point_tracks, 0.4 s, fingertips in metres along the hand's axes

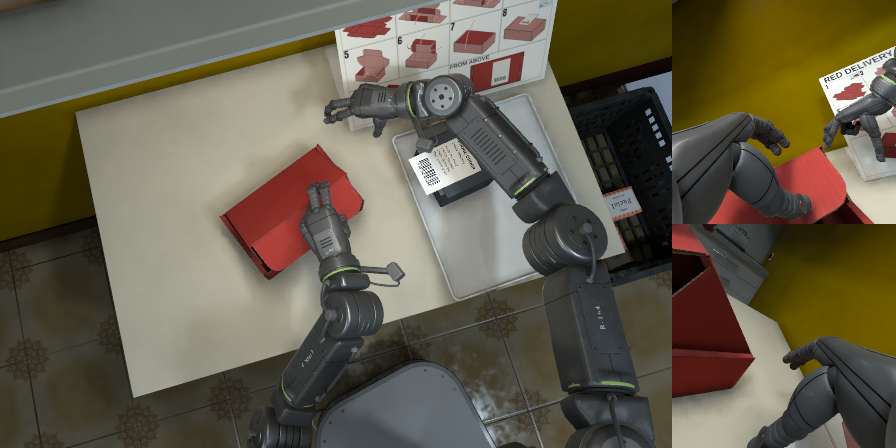R 31 -184 1015, -35 23 91, -92 -27 -29, 81, tips 13 -10 103, 20 88 105, 6 89 106, -8 33 56, -18 33 50. L -6 -34 906, 4 -49 87, 50 77 41, 54, tips 12 -6 104, 20 -73 105, 5 -72 105, -9 -34 55, -18 -32 50. Base. Camera 1052, 0 -21 -98
0: (379.4, 95.8, 0.906)
1: (375.9, 132.7, 1.030)
2: (326.9, 115.2, 1.000)
3 thumb: (0.013, -0.010, 0.103)
4 index: (0.020, 0.088, 0.105)
5 middle: (0.006, 0.089, 0.106)
6 ring: (-0.008, 0.033, 0.056)
7 little: (-0.018, 0.033, 0.050)
10: (327.9, 239.8, 0.802)
11: (342.5, 219.7, 0.922)
12: (320.2, 184.7, 0.891)
13 thumb: (0.012, -0.006, 0.104)
14 index: (0.020, -0.073, 0.105)
15 middle: (0.005, -0.072, 0.105)
16 ring: (-0.009, -0.034, 0.055)
17 little: (-0.018, -0.032, 0.050)
base: (0.000, 0.000, 0.000)

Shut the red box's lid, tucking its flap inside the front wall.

0: (337.4, 119.3, 0.935)
1: (345.6, 144.4, 1.061)
2: (295.0, 136.8, 1.036)
4 index: (0.020, 0.089, 0.104)
5 middle: (0.005, 0.088, 0.105)
10: (327.6, 239.9, 0.802)
11: (342.2, 219.7, 0.922)
12: (319.9, 184.8, 0.891)
13 thumb: (0.013, -0.006, 0.105)
14 index: (0.020, -0.072, 0.105)
17 little: (-0.018, -0.032, 0.049)
